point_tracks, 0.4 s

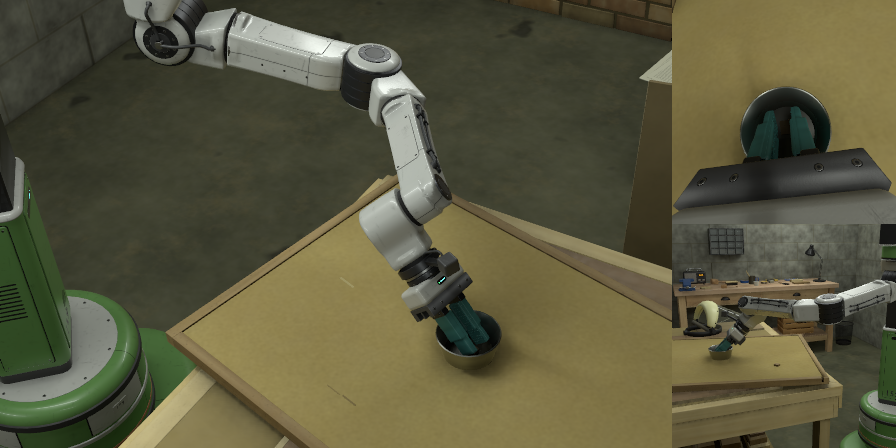R 208 179 1626, 57 82 6, -68 51 -53, 20. Camera 1258, -8 -76 -64
0: (427.1, 276.1, 1.619)
1: (479.6, 332.7, 1.637)
2: (463.4, 347.8, 1.616)

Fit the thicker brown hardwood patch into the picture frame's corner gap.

0: (427.3, 273.0, 1.616)
1: (480.3, 329.0, 1.637)
2: (462.4, 345.9, 1.612)
